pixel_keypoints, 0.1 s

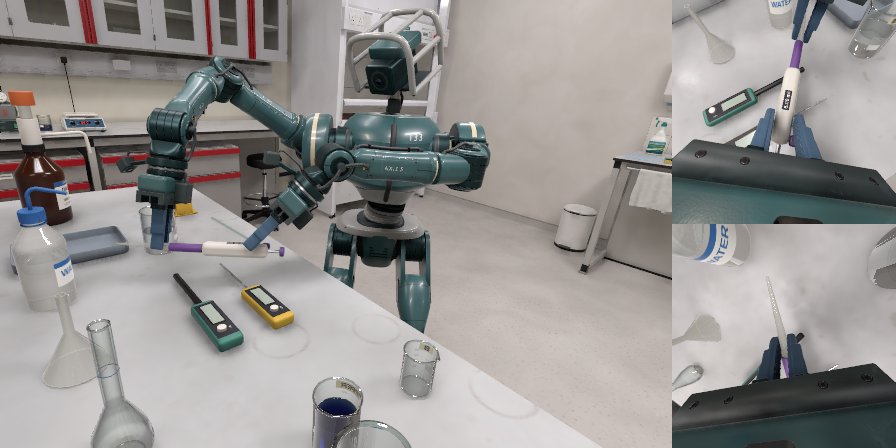R -324 33 680, -13 99 9, -3 -9 100, 11. L -153 32 681, -72 69 4, -4 -11 99, 27. Camera 372, 5 -93 -35

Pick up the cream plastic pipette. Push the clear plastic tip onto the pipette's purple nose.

R331428481327528507331523491 L460456503414521484413523523
